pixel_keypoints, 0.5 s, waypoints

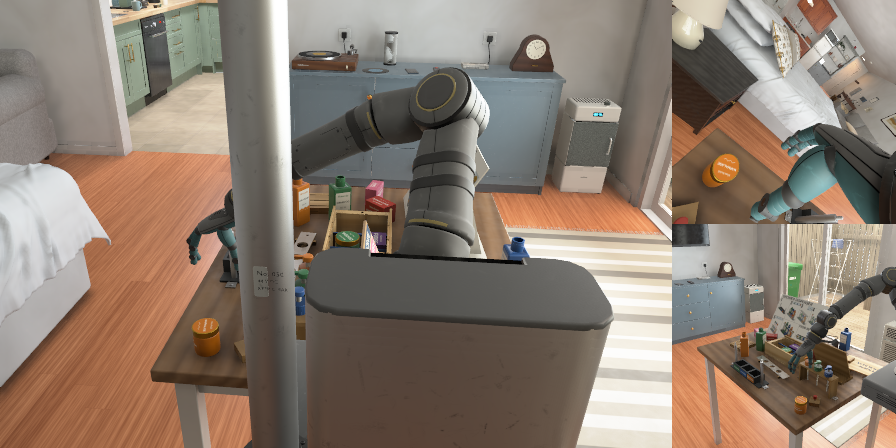R -218 68 1007, -3 87 49, -97 -15 21, 72, tips 12 -3 105, 18 81 106, 3 82 106. Base. Camera 692, 1 -90 -44

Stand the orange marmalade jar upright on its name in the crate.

R363546527394633523345625517t500500500i500500500m500500500 B500500500
